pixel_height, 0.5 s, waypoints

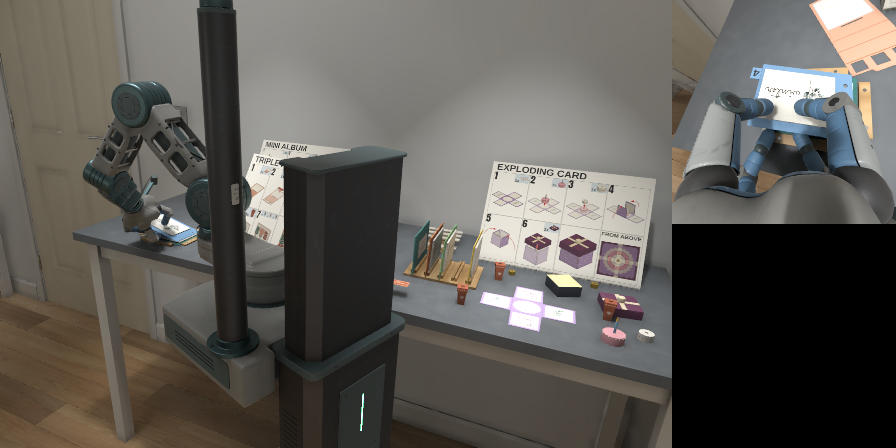R -542 509 1375, 1 65 76, 41 69 -60, 45, tips 0 -32 157, 32 0 157, 0 32 157, -31 0 157. Base. Camera 557, 1 33 94, 100 -3 0

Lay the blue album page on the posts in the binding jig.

R148221065493504505546t500473500i527500500m500527500r472500500 B500500500
